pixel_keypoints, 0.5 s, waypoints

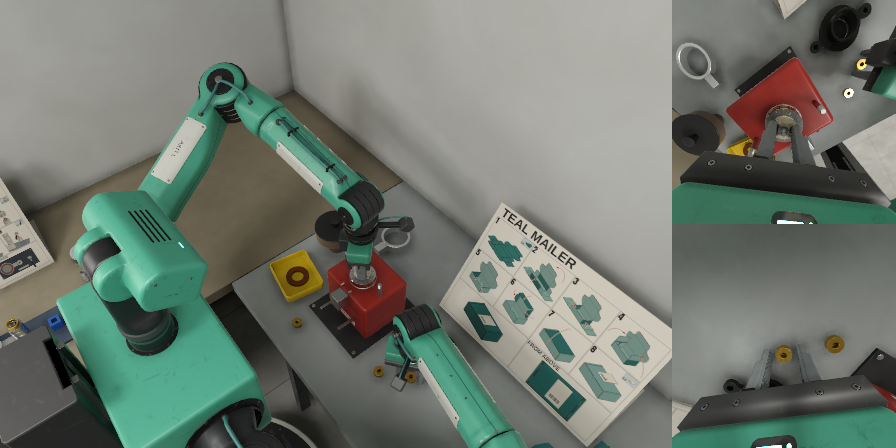R 163 330 1191, 5 65 75, -97 -16 20, 35. L 58 98 1197, 6 65 76, -15 76 -63, 22. Base. Camera 1142, -5 -65 -76

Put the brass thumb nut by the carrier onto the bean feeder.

R577685500 L524516504524577505527558502 B500500500
